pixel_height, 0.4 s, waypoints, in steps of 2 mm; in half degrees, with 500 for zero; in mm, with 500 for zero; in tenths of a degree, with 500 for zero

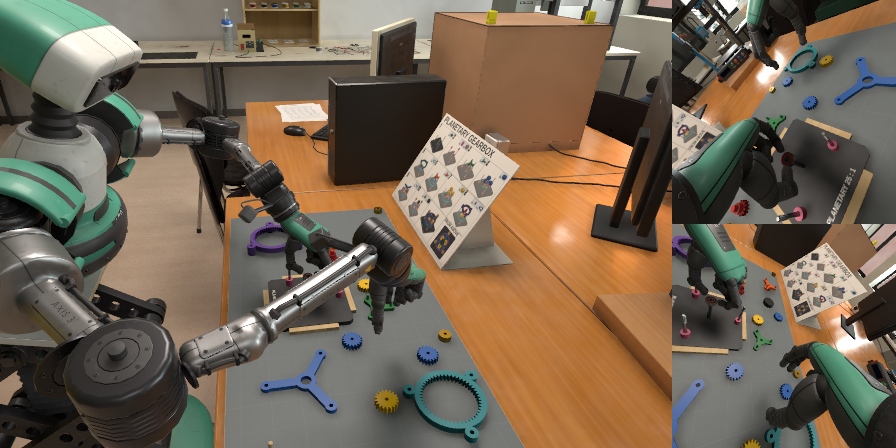R 93 516 620, 0 100 0, 40 0 92, 63, tips 14 7 124, 24 86 126, 6 86 125, -10 40 66, -21 39 59. L -46 568 793, -2 100 -1, -94 -1 34, 13, tips 18 -27 107, 18 -65 108, 6 -45 64, -10 -41 58, -22 -41 52. Base. Camera 1377, 1 49 87, 100 -2 0

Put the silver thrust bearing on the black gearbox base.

R385311430500500500501t500500500i500500500m500500500r500500500l500500499 L306264419499500494508t499506500i499493500m500501508r500501503l501502505 B500500500
